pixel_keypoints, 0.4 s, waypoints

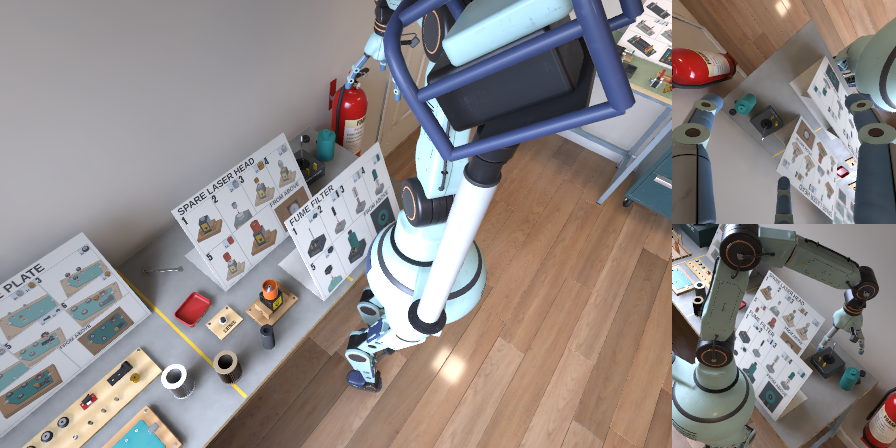R 115 -403 1156, -7 59 80, -29 76 -58, 142, tips 0 -82 147, 71 41 147, -71 41 147. Base. Camera 1121, 6 -59 -80

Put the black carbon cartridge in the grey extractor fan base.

R543236494543274491529317499t500512500i490494500m510494500 B500500500
